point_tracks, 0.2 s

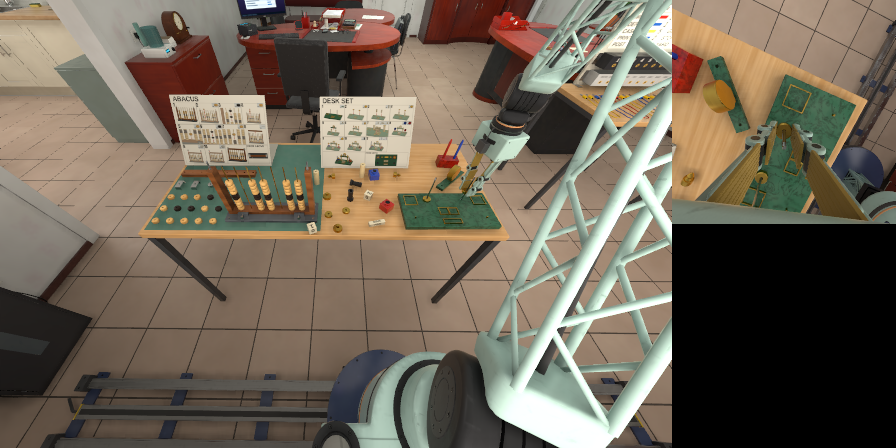R 516 -142 870, 0 62 78, 27 75 -60, 29. Base. Camera 1447, 0 -62 -79
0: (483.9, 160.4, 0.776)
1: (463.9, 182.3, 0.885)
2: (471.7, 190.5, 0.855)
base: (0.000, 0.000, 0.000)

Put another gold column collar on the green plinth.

0: (479.9, 167.0, 0.797)
1: (461.5, 188.2, 0.904)
2: (467.6, 195.0, 0.880)
